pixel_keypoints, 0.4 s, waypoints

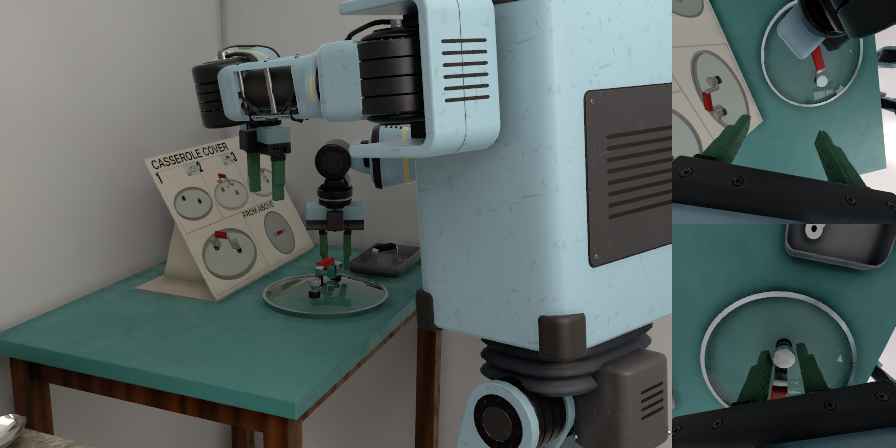R -1 77 1643, 1 97 25, 100 0 -2, 31. L -129 -64 1541, 1 97 25, 54 21 -82, 80. Base. Camera 528, 0 -97 -24

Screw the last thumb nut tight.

R498469500489557500510557500 L428351500443454500418440500 B500501500
